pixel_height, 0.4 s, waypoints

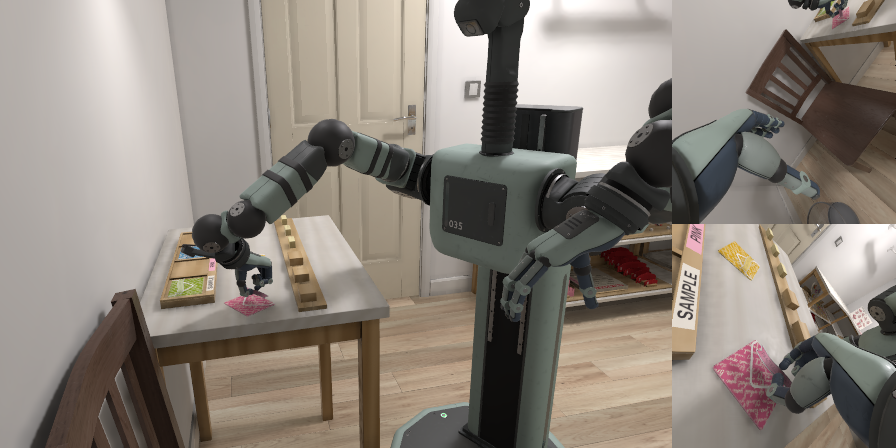R -184 451 923, 3 100 6, 57 -6 82, 2, tips 15 27 90, 15 47 92, 5 36 58, -9 34 52. L 245 274 512, 0 100 1, 100 0 4, 81, tips 13 10 103, 18 -89 104, 3 -89 105, -11 -90 102. Base. Camera 476, -1 31 95, 100 3 0

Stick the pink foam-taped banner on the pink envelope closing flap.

R255292024500500500498t501503499i500497498m500500500r500500500 B500500500
